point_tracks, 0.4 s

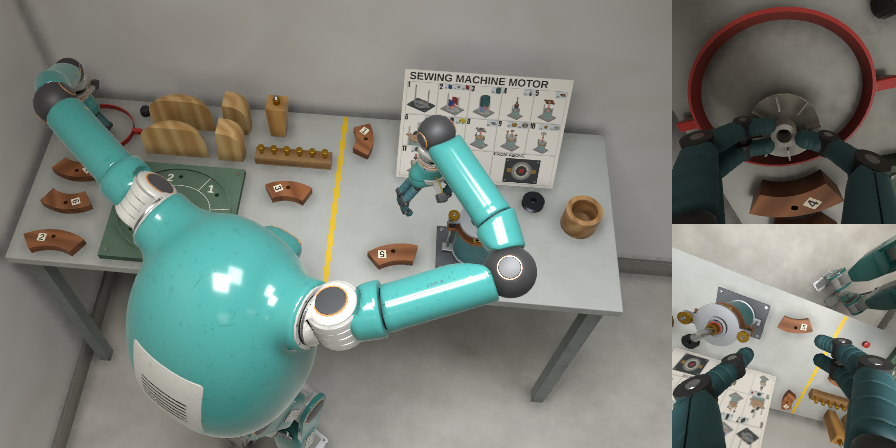R 195 -48 1628, 1 53 85, -96 25 -15, 67, tips 0 -43 146, 12 41 147, -12 41 147. L -677 -262 2099, 1 53 85, 93 30 -20, 18, tips 0 19 129, 12 -16 131, -12 -17 131. Base. Camera 1668, -1 -53 -85
0: (429.9, 168.1, 1.527)
1: (443.1, 195.9, 1.635)
2: (405.8, 205.8, 1.622)
3: (0.000, -0.043, 0.146)
4: (0.012, 0.041, 0.147)
5: (-0.012, 0.041, 0.147)
10: (80.9, 101.1, 1.997)
11: (99.7, 131.6, 2.095)
12: (87.9, 127.8, 2.103)
13: (0.000, 0.019, 0.129)
14: (0.012, -0.016, 0.131)
15: (-0.012, -0.017, 0.131)
base: (0.000, 0.000, 0.000)

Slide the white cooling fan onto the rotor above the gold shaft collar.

0: (429.8, 168.1, 1.527)
1: (443.0, 195.9, 1.635)
2: (405.8, 205.8, 1.622)
4: (0.012, 0.042, 0.147)
10: (83.9, 89.5, 1.941)
11: (100.6, 120.6, 2.040)
12: (93.3, 118.2, 2.045)
13: (0.000, 0.014, 0.127)
14: (0.012, -0.011, 0.129)
15: (-0.012, -0.012, 0.128)
